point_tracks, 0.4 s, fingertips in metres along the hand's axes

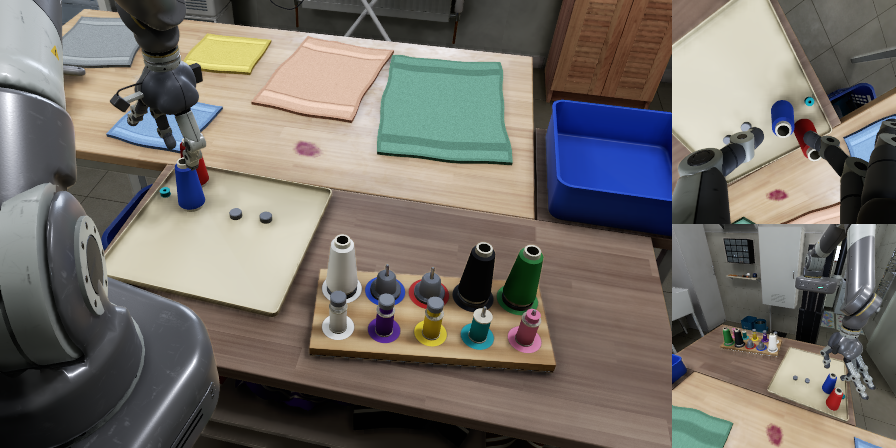R -291 -142 1117, -2 72 70, -66 -54 53, 53, tips 0 -40 176, 30 123 159, 0 37 178, -30 125 157. Base. Camera 1620, 0 -73 -68
0: (167.9, 91.1, 1.034)
1: (189.4, 156.4, 1.098)
2: (169.1, 138.0, 1.137)
3 thumb: (0.000, -0.040, 0.176)
4 index: (0.030, 0.123, 0.159)
5 middle: (0.000, 0.037, 0.178)
6 ring: (-0.030, 0.125, 0.157)
base: (0.000, 0.000, 0.000)

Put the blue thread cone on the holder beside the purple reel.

0: (172.2, 109.5, 1.060)
1: (192.5, 171.9, 1.125)
2: (173.2, 154.0, 1.162)
3 thumb: (0.000, -0.037, 0.176)
4 index: (0.030, 0.125, 0.157)
5 middle: (0.000, 0.035, 0.178)
